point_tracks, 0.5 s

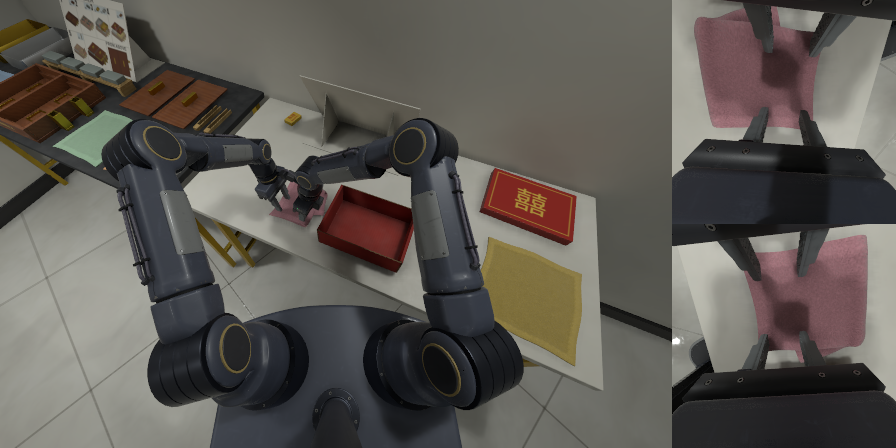R -101 -41 878, -17 41 89, 42 -79 45, 44. L -184 -76 899, 17 56 81, -42 79 -45, 44. Base. Head 0 60. Camera 777, 0 -50 -87
0: (307.9, 192.4, 0.771)
1: (300.6, 218.3, 0.864)
2: (309.6, 203.8, 0.893)
10: (268.4, 176.7, 0.802)
11: (276.8, 208.1, 0.885)
12: (286.3, 194.2, 0.914)
base: (0.000, 0.000, 0.000)
head: (0.000, 1.045)

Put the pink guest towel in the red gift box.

0: (305.9, 202.4, 0.774)
1: (300.6, 224.6, 0.873)
2: (308.3, 211.2, 0.895)
10: (268.2, 183.4, 0.810)
11: (276.8, 213.5, 0.894)
12: (285.8, 200.3, 0.922)
head: (0.000, 1.044)
